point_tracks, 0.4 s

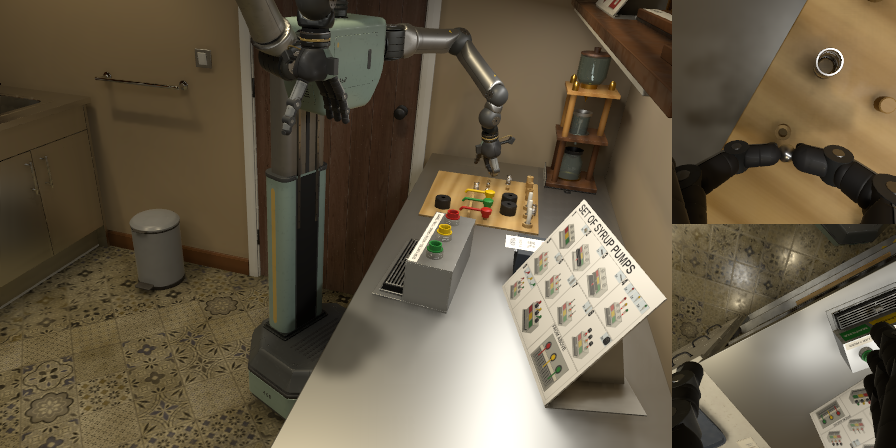R -46 -214 1117, -4 89 45, 67 -31 67, 126, tips 0 -75 145, 23 74 147, 0 74 147, -23 74 147. L 588 -195 2058, 19 78 60, 15 58 -80, 8, tips 0 15 128, 23 -91 138, 0 -10 130, -23 -93 137. Base. Camera 1626, 3 -90 -44
0: (313.8, 59.4, 1.063)
1: (286.8, 126.0, 1.067)
2: (336.5, 113.2, 1.166)
3: (0.000, -0.075, 0.145)
4: (0.023, 0.074, 0.147)
5: (0.000, 0.074, 0.147)
6: (-0.023, 0.074, 0.147)
10: (489.2, 144.3, 1.986)
11: (491.1, 173.6, 2.047)
12: (488.3, 169.9, 2.069)
13: (0.000, 0.015, 0.128)
14: (0.023, -0.091, 0.138)
15: (0.000, -0.010, 0.130)
16: (-0.023, -0.093, 0.137)
base: (0.000, 0.000, 0.000)

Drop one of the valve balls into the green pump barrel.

0: (313.6, 59.5, 1.063)
1: (286.7, 126.1, 1.067)
2: (336.5, 113.3, 1.165)
10: (483.4, 139.7, 1.909)
11: (487.6, 169.9, 1.967)
12: (486.5, 167.2, 1.983)
13: (0.000, 0.011, 0.126)
14: (0.023, -0.083, 0.143)
15: (0.000, -0.002, 0.126)
16: (-0.023, -0.084, 0.143)
